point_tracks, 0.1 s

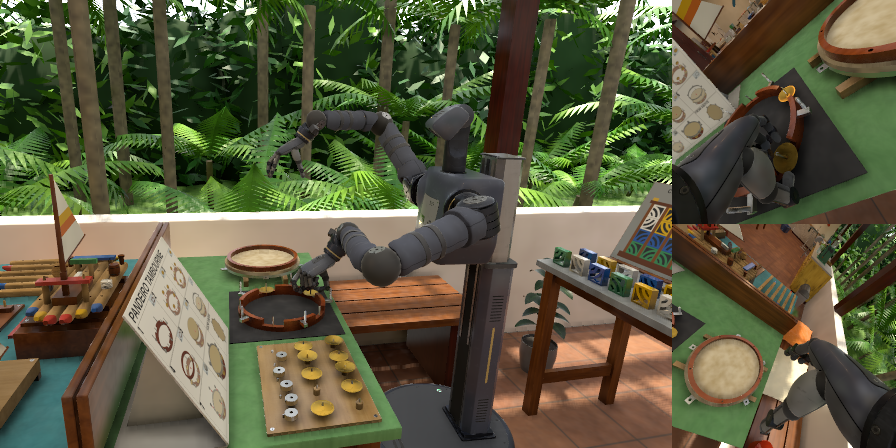R -179 -179 1611, -4 96 26, -98 1 -17, 96, tips 15 -12 123, 21 106 124, 4 106 125, -13 107 122, -28 104 102. L -79 216 1378, -7 97 25, 95 -2 31, 31, tips 15 -15 107, 16 -79 108, 6 -44 68, -10 -42 59, -22 -41 54. Base. Camera 581, 4 -96 -26
0: (286.0, 140.2, 1.580)
1: (301.6, 173.9, 1.621)
2: (269.5, 173.5, 1.601)
3: (0.015, -0.012, 0.123)
4: (0.021, 0.106, 0.124)
5: (0.004, 0.106, 0.125)
6: (-0.013, 0.107, 0.122)
7: (-0.028, 0.104, 0.102)
10: (311.5, 256.0, 1.347)
11: (317.4, 292.1, 1.386)
12: (301.4, 293.2, 1.370)
13: (0.015, -0.015, 0.107)
14: (0.016, -0.079, 0.108)
15: (0.006, -0.044, 0.068)
16: (-0.010, -0.042, 0.059)
17: (-0.022, -0.041, 0.054)
base: (0.000, 0.000, 0.000)

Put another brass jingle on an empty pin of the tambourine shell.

10: (311.5, 256.0, 1.347)
11: (317.6, 292.1, 1.386)
12: (301.2, 293.2, 1.370)
14: (0.016, -0.080, 0.109)
15: (0.006, -0.044, 0.073)
16: (-0.010, -0.040, 0.064)
17: (-0.021, -0.039, 0.058)
